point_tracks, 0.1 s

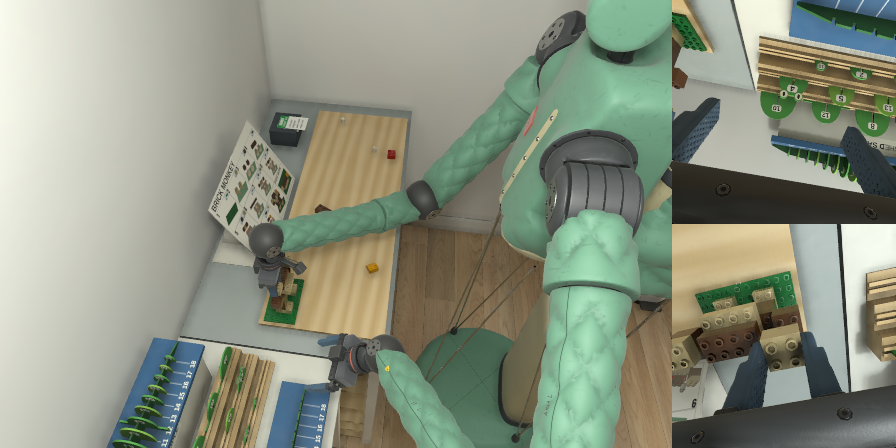R -167 174 1386, 1 64 77, -14 76 -63, 31. L -46 345 1228, -74 28 61, -24 75 -62, 110. Base. Camera 2112, -1 -64 -77
0: (269.7, 260.6, 1.294)
1: (276.4, 278.3, 1.402)
2: (272.5, 293.7, 1.370)
10: (353.5, 358.4, 1.154)
11: (309.2, 389.2, 1.188)
12: (322.9, 340.2, 1.268)
base: (0.000, 0.000, 0.000)

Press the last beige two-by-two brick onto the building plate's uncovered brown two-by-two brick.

0: (269.0, 264.4, 1.297)
1: (275.4, 283.4, 1.402)
2: (272.1, 295.8, 1.376)
10: (353.7, 357.9, 1.154)
11: (309.4, 388.7, 1.188)
12: (323.1, 339.8, 1.269)
base: (0.000, 0.000, 0.001)
